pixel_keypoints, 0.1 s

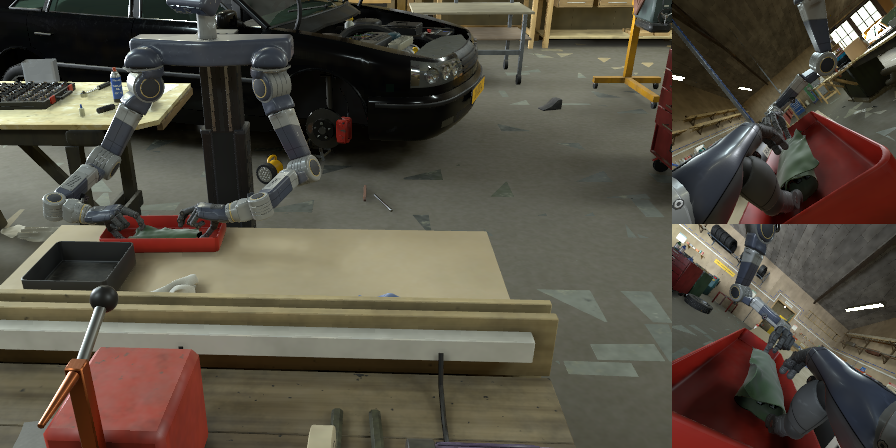R -622 26 2012, 63 71 31, 77 -56 -31, 60, tips 15 9 124, 24 84 125, 6 84 125, -10 40 66, -21 39 59. L -441 18 2031, -62 69 36, 78 58 23, 60, tips 15 -9 124, 24 -84 125, 7 -85 125, -10 -41 66, -21 -39 60. Base. Camera 1744, -1 -90 -43

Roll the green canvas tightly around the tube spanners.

R269471500288525500308500498t500500500i500500500m500501500r500500500l499500500 L378467499365518498346498499t500500500i500500500m499500500r500500499l500500500 B500500500
